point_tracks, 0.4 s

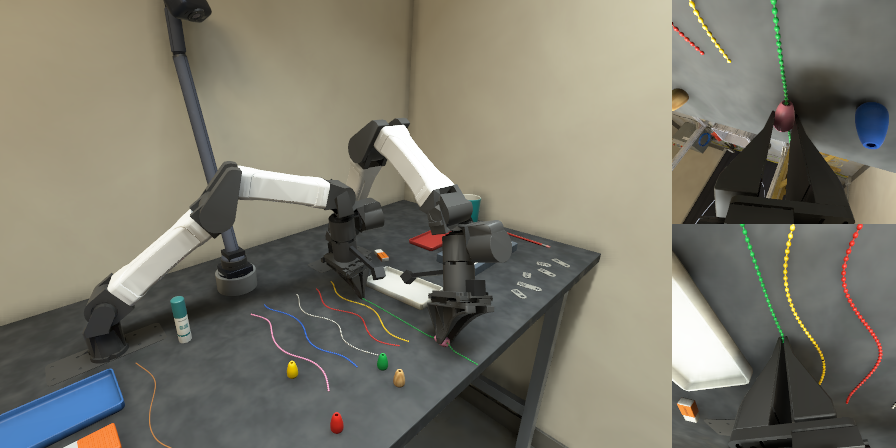R 60 167 852, 11 88 47, -78 37 -51, 3. L 209 220 695, -2 99 -14, 89 8 45, 19. Camera 476, -2 -93 -36
0: (356.0, 251.0, 0.796)
1: (363.6, 291.1, 0.858)
2: (356.6, 295.5, 0.847)
10: (441.1, 273.8, 0.712)
11: (450.0, 335.6, 0.704)
12: (434.9, 336.9, 0.687)

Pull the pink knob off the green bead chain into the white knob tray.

0: (315.7, 234.6, 0.774)
1: (333.1, 274.1, 0.839)
2: (325.3, 278.7, 0.831)
10: (441.1, 273.8, 0.712)
11: (449.8, 335.5, 0.704)
12: (435.2, 336.8, 0.687)
